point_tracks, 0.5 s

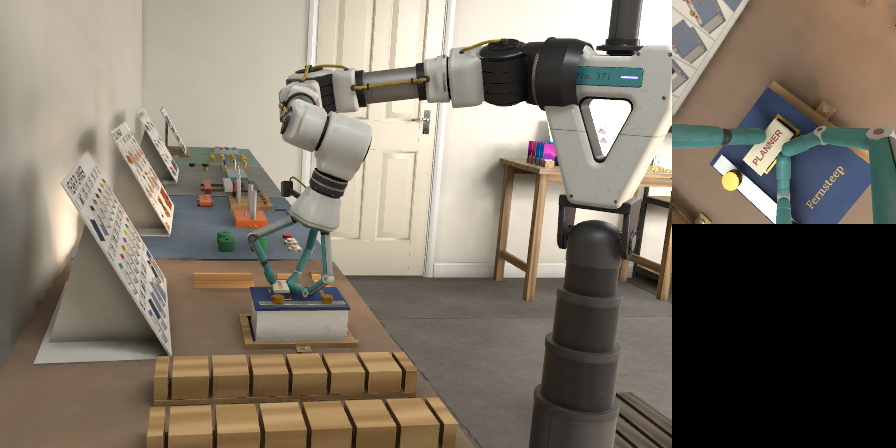R -92 127 1229, -37 89 27, 89 25 37, 14, tips 0 -27 167, 2 3 166, -9 4 165. Base. Camera 1222, 6 -98 -19
0: (306.1, 235.0, 1.196)
1: (271.9, 294.9, 1.223)
2: (290.4, 299.2, 1.235)
3: (0.000, -0.027, 0.167)
4: (0.002, 0.003, 0.166)
5: (-0.009, 0.004, 0.165)
base: (0.000, 0.000, 0.000)

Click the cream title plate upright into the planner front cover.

0: (300.2, 236.4, 1.198)
1: (276.7, 299.7, 1.229)
2: (288.0, 301.0, 1.237)
3: (0.000, -0.024, 0.165)
4: (0.000, 0.000, 0.165)
5: (-0.008, 0.004, 0.165)
